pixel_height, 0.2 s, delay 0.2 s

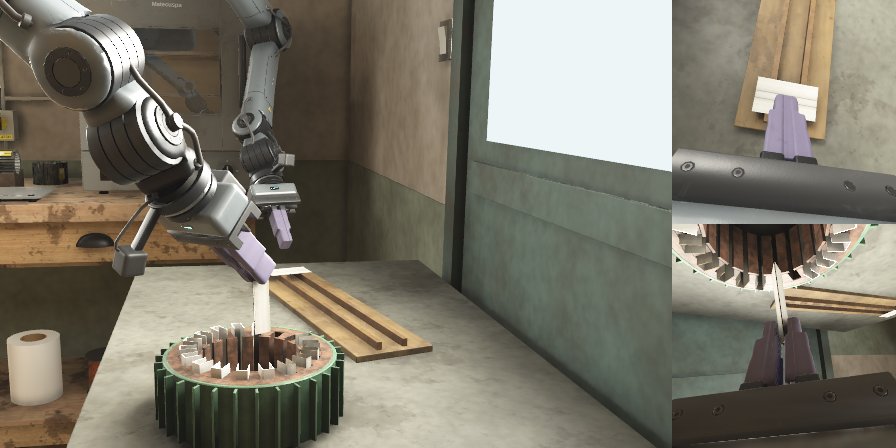R -87 189 770, 46 70 54, -78 5 62, 10. L -95 277 1353, 30 71 -64, -91 0 -42, 0. Base. Camera 353, 0 18 98, 100 -1 0

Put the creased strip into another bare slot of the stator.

R253272161503504503497 L284239077 B500500500
